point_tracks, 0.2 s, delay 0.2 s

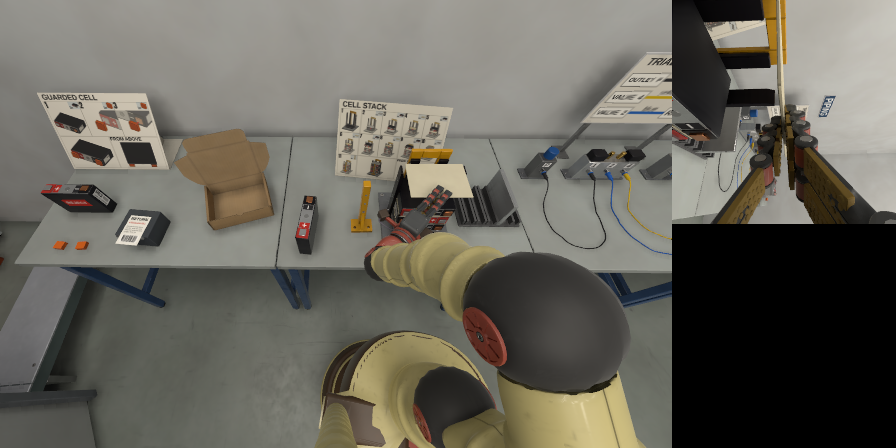R 293 -81 744, 67 -64 38, 0 -52 -86, 2. Base. Camera 895, 0 -50 -86
0: (416.4, 221.2, 0.698)
1: (438.8, 196.3, 0.753)
2: (441.4, 191.5, 0.735)
base: (0.000, 0.000, 0.000)

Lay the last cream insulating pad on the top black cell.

0: (414.6, 227.4, 0.724)
1: (436.5, 202.7, 0.779)
2: (438.8, 198.5, 0.761)
